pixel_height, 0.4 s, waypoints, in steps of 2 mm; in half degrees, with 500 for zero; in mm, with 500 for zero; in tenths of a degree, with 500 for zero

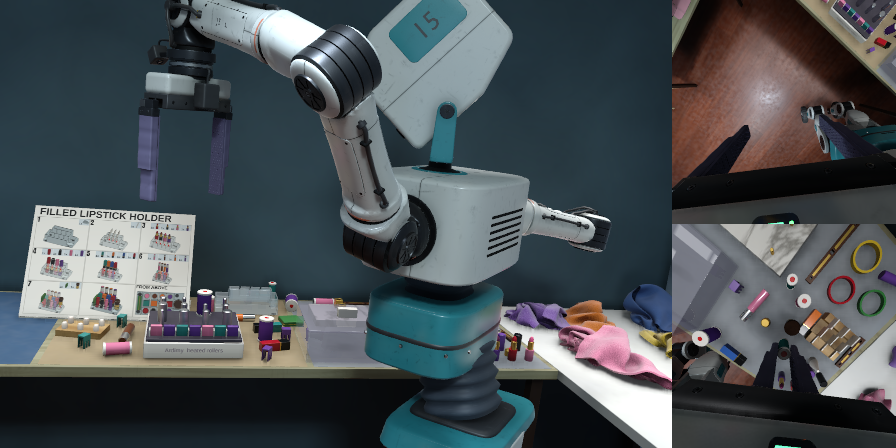R 375 478 1677, 0 100 1, 75 0 66, 21. L -215 148 971, 0 100 0, 54 0 84, 128. Base. Camera 1390, 2 18 98, 100 -9 0

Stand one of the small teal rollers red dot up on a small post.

R404269480499498499479 L183188621 B500500500
